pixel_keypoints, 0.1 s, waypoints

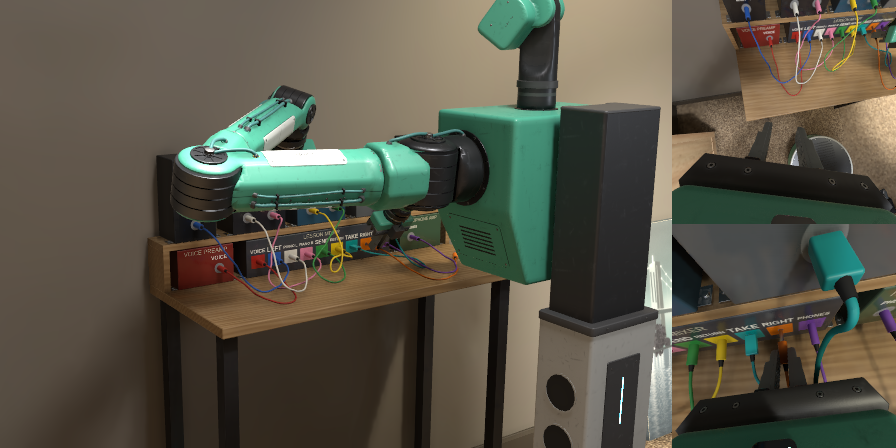R 108 55 2384, -35 64 69, 83 -12 54, 12. L -110 -63 1825, -13 76 63, 97 -4 24, 34. Base. Camera 632, 1 -97 -22

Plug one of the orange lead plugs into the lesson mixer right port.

R554485504533528505539527503 L451382500459452500433454500 B500500500
